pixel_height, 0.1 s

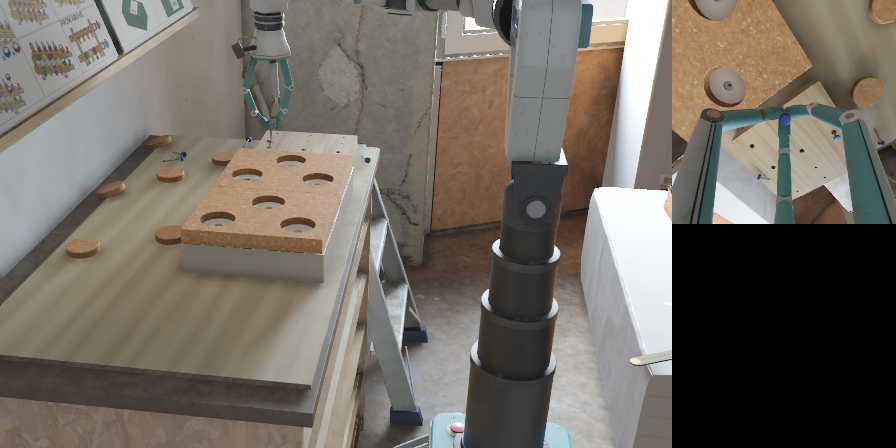R -129 553 1652, 0 100 0, -27 0 96, 0, tips 0 -6 197, 6 4 197, -5 4 197. Base. Camera 690, 1 43 90, 100 -1 0

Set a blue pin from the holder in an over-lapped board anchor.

R285132138499522500499t500506498i493496496m508495497 B500500500
